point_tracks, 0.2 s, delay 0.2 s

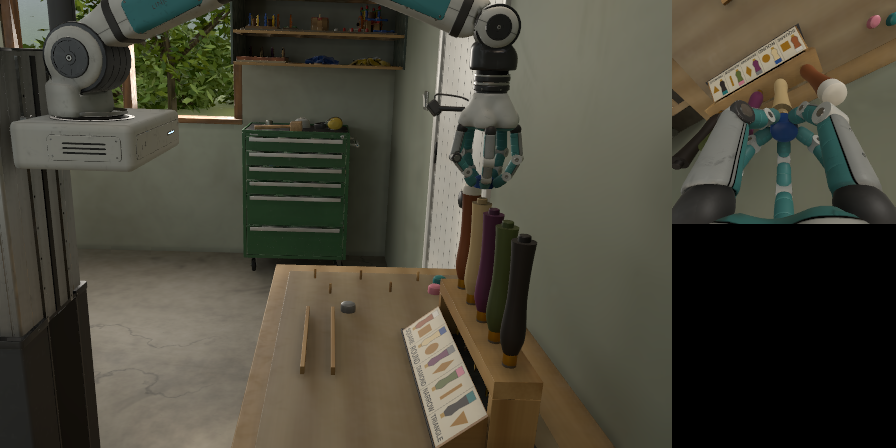R 260 -80 1025, 0 95 30, 99 -5 15, 28, tips 0 -21 146, 21 -6 145, 13 18 145, -13 18 146, -21 -7 146. Base. Camera 1418, 3 -96 -27
0: (488.4, 108.3, 0.988)
1: (469.8, 177.9, 1.021)
2: (495.9, 177.0, 1.028)
3: (0.000, -0.021, 0.146)
4: (0.021, -0.006, 0.145)
5: (0.013, 0.018, 0.145)
6: (-0.013, 0.018, 0.146)
7: (-0.021, -0.007, 0.146)
base: (0.000, 0.000, 0.000)

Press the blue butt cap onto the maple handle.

0: (488.2, 110.0, 0.988)
1: (473.8, 179.4, 1.022)
2: (491.9, 178.7, 1.027)
3: (0.000, -0.001, 0.133)
4: (-0.007, 0.003, 0.126)
5: (-0.005, -0.006, 0.126)
6: (0.005, -0.009, 0.124)
7: (0.008, 0.003, 0.126)
